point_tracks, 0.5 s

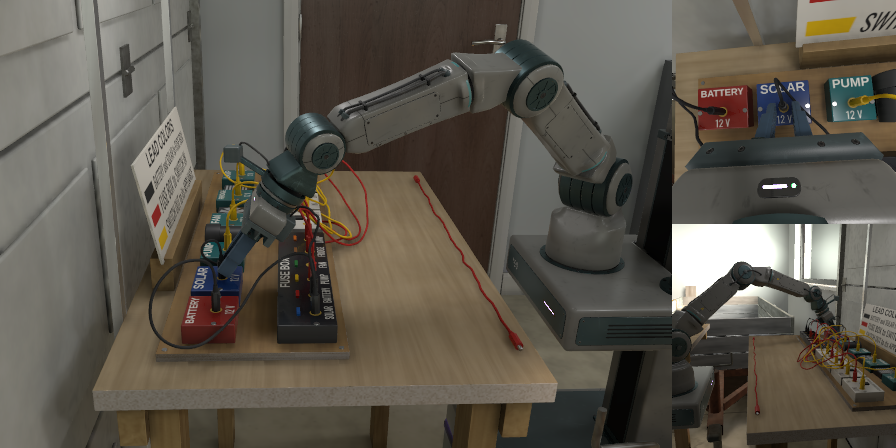R -161 59 1004, -59 77 25, -8 -36 93, 22. Base. Camera 1266, 3 -93 -36
0: (272.8, 199.7, 0.975)
1: (226.2, 268.2, 0.985)
2: (228.1, 256.6, 1.024)
base: (0.000, 0.000, 0.000)

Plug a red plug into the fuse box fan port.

0: (286.9, 181.6, 0.965)
1: (240.2, 251.3, 0.976)
2: (241.8, 240.2, 1.015)
